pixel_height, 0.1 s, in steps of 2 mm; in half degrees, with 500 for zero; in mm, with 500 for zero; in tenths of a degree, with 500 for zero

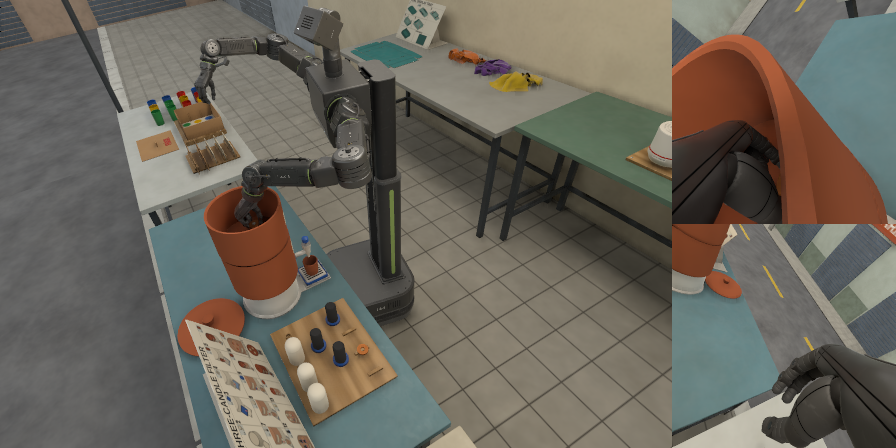R -614 672 1622, 0 100 0, -49 0 -87, 22, tips 13 22 105, 20 57 105, 5 56 105, -8 34 56, -18 33 50. L -361 828 969, 20 98 2, 97 -20 13, 19, tips 13 -18 105, 12 -61 106, 5 -37 56, -8 -35 50, -18 -34 46. Base. Camera 1858, -7 66 75, 99 11 0

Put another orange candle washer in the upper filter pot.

R209098593500500500501t500499499i500500500r500500500l500500499 L253222515500499500501t500501500i500499500m500500500r500500499l500500500 B500500500
